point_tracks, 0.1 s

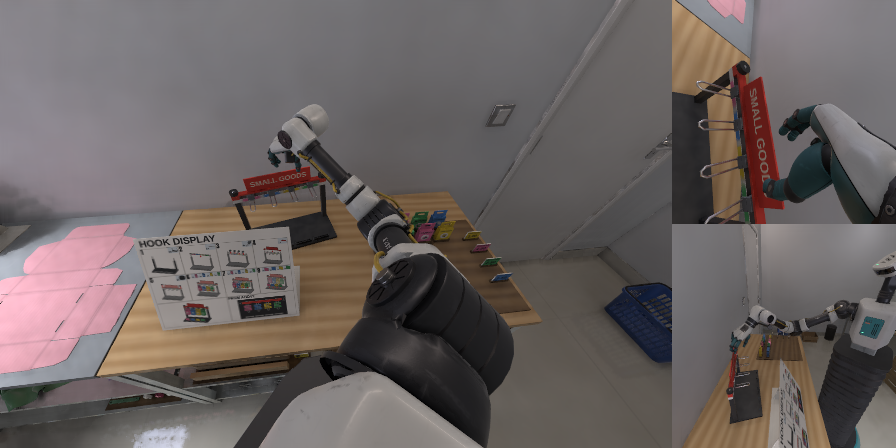R -164 -197 755, 1 41 91, -94 -32 15, 62, tips 15 9 125, 24 85 125, 6 86 125, -10 40 66, -21 39 60. Base. Head -56 46. Camera 732, 0 -69 -72
0: (277.8, 137.8, 0.646)
1: (297.5, 168.0, 0.749)
2: (275.6, 161.3, 0.761)
3: (0.015, 0.009, 0.125)
4: (0.024, 0.085, 0.125)
5: (0.006, 0.086, 0.125)
6: (-0.010, 0.040, 0.066)
7: (-0.021, 0.039, 0.060)
base: (0.000, 0.000, 0.000)
head: (-0.970, 0.802)

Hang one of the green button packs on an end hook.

0: (277.4, 137.8, 0.644)
1: (297.3, 168.1, 0.748)
2: (275.2, 161.3, 0.760)
4: (0.023, 0.086, 0.125)
5: (0.006, 0.085, 0.124)
base: (-0.006, -0.005, -0.092)
head: (-0.968, 0.801)
